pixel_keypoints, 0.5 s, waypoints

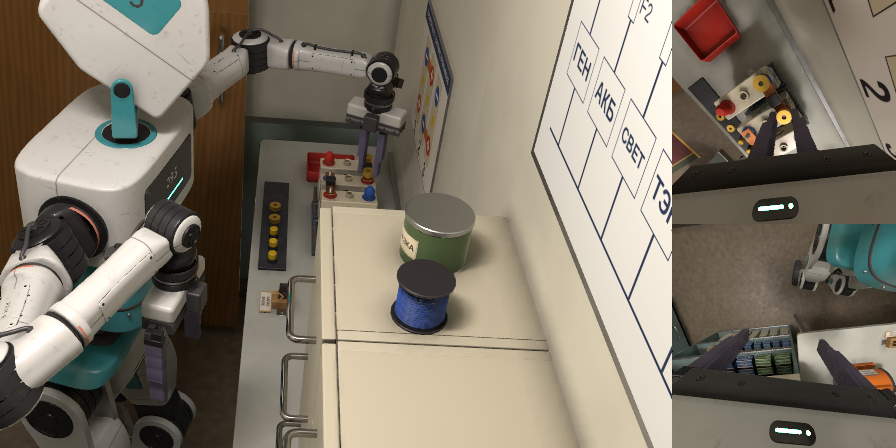R -246 211 1316, -9 80 59, 23 -56 80, 128. L 78 -130 2005, -10 80 59, 92 30 -26, 26. Base. Camera 1253, 9 -80 -59

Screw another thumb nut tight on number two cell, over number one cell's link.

R339615500 L538351500539425494524409505 B500500500
